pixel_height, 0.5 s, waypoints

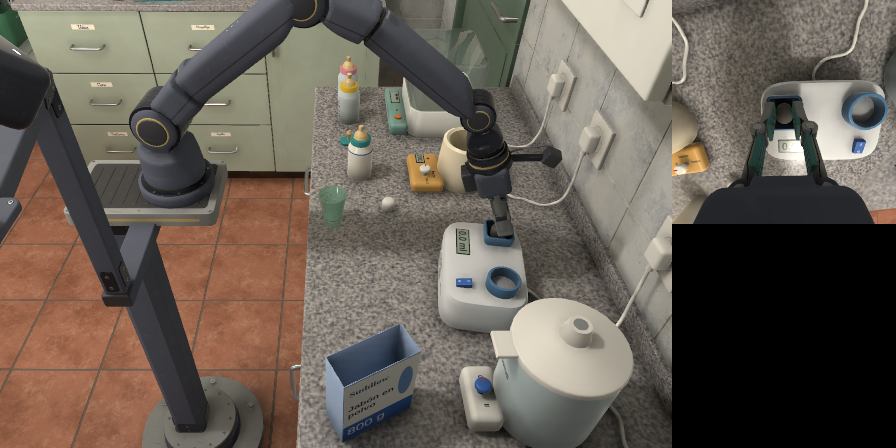R 294 629 682, 36 93 -5, -14 0 -99, 22. Camera 743, 0 68 73, 100 -1 0

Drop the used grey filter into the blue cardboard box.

R493215165500511501497
